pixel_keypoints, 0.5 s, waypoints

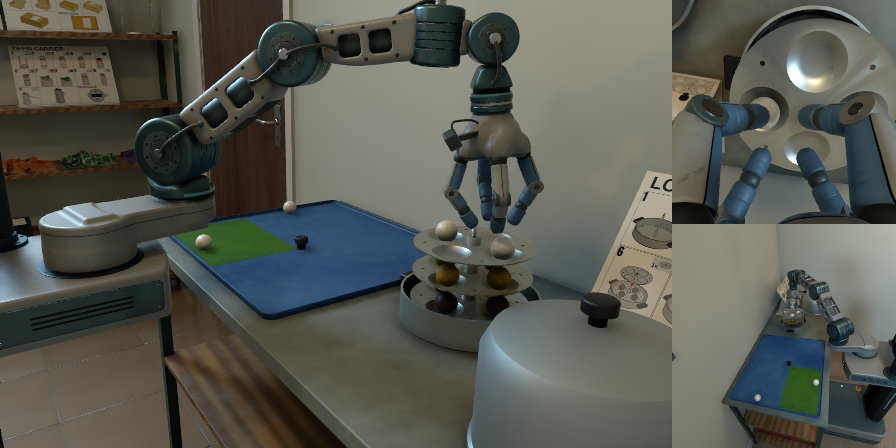R 243 -12 849, 9 95 29, 6 -29 95, 44, tips 0 -32 157, 31 0 157, 0 31 157, -31 0 157. Base. Camera 1243, 1 -96 -29

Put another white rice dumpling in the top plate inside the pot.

R579357682579460686577448669t500500500i499500500m500500500r500500500 B500500500
